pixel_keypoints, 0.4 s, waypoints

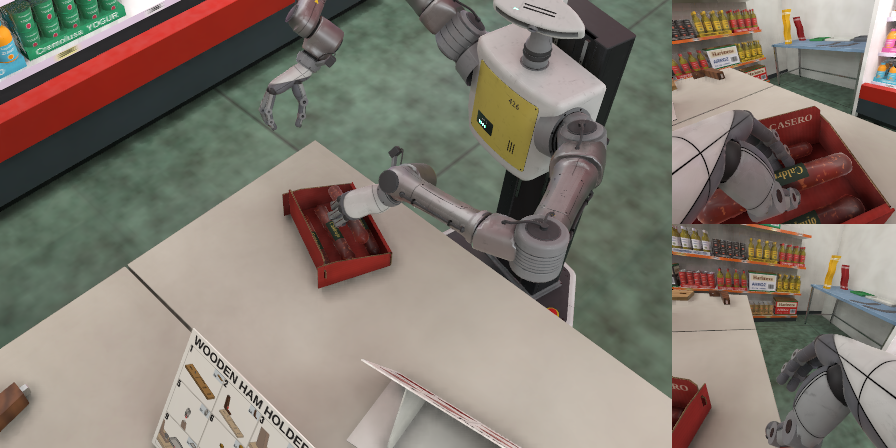R -126 -254 1985, 2 93 36, -98 9 -19, 47, tips 14 20 134, 25 82 135, 6 82 135, -12 83 131. L 27 -34 1896, -20 24 95, 93 -25 26, 25, tips 15 -29 134, 25 -69 135, 6 -71 135, -12 -70 132. Base. Camera 1512, 0 -65 -76

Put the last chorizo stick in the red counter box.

R448277500463347500434349500t499500500i499500500m500501500r500500500 L521467509516485507504489509t500471490i498515495m501507497r500506499 B500500500
